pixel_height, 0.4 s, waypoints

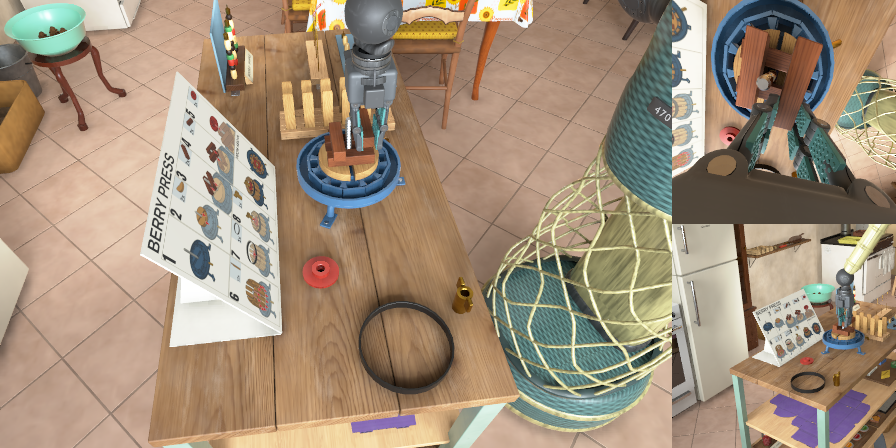R 52 550 673, 0 100 0, 99 0 11, 23. Base. Camera 726, -1 77 64, 100 1 0

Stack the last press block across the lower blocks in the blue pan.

R363145149500500500491 B500500500
